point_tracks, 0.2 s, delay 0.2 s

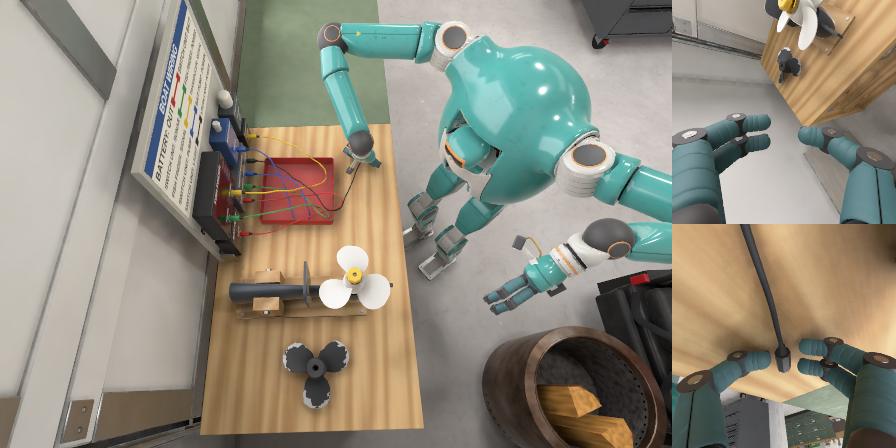R 95 -229 1259, 10 1 99, -86 -50 9, 26, tips 0 -21 128, 12 22 130, -12 21 130. L 308 159 726, -70 57 44, 50 -6 86, 26, tips 0 23 129, 12 -21 130, -12 -21 131. Base. Camera 1063, -1 -40 -92
0: (361.1, 150.4, 1.139)
1: (367.8, 160.7, 1.256)
2: (356.4, 154.4, 1.261)
3: (0.000, -0.021, 0.128)
4: (0.012, 0.022, 0.130)
5: (-0.012, 0.021, 0.130)
10: (544.5, 271.4, 0.673)
11: (489.4, 299.0, 0.746)
12: (486.3, 304.6, 0.706)
13: (0.000, 0.023, 0.129)
14: (0.012, -0.021, 0.130)
15: (-0.012, -0.021, 0.131)
base: (0.000, 0.000, 0.000)

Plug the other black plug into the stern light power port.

0: (360.8, 150.8, 1.141)
1: (364.3, 159.3, 1.260)
2: (359.3, 156.5, 1.262)
3: (0.000, 0.000, 0.116)
4: (0.012, 0.002, 0.120)
5: (-0.012, 0.001, 0.120)
10: (544.1, 271.4, 0.673)
11: (489.0, 299.0, 0.745)
12: (485.9, 304.6, 0.705)
